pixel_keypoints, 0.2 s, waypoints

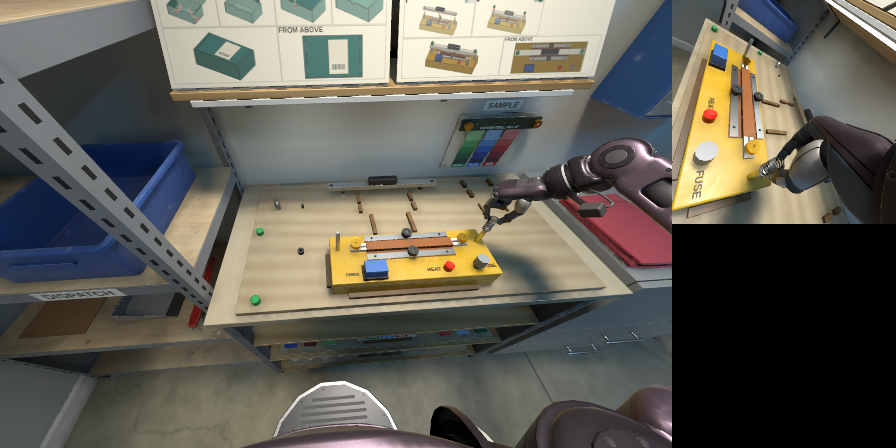R 363 -14 514, 0 66 75, -81 -44 39, 6, tips 13 26 104, 13 52 105, 6 38 54, -8 35 48, -18 34 44. Base. Camera 545, 0 -66 -75

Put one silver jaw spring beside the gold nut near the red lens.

R687429509659495510651490505t500507498i501494498m500500500r500500500l500500500 B500500500
